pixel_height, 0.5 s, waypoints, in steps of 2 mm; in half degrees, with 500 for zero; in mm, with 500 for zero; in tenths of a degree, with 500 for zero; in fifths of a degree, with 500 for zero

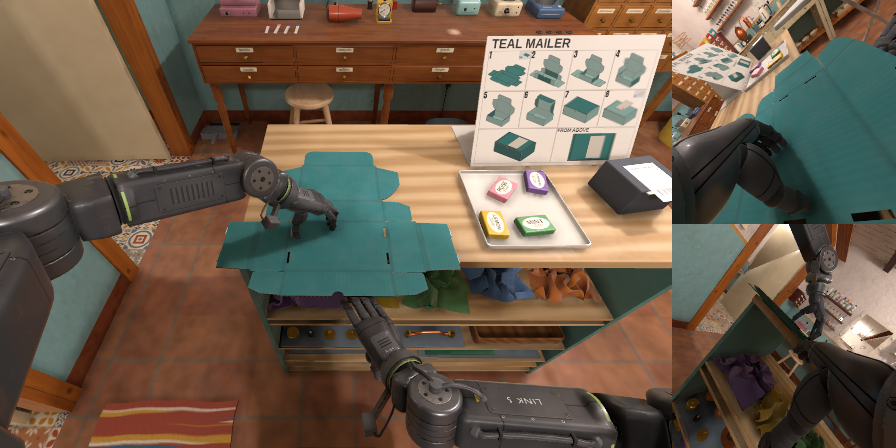R 45 589 218, -17 91 37, -40 -41 82, 81, tips 13 -31 89, 18 110 90, 3 109 92, -11 111 88, -26 105 71. L -47 530 429, -1 100 0, -94 -1 -34, 64, tips 13 -1 105, 18 -78 105, 3 -77 105, -11 -79 102, -23 -80 90. Base. Head 0 50. Camera 1375, 0 77 64, 100 0 0

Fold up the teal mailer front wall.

R360311422490501496500t500500500i500500500m500503498r500500500l500501499 L313232418498500502503t500500500i499500500m500493502r500500500l500500500 B500500500
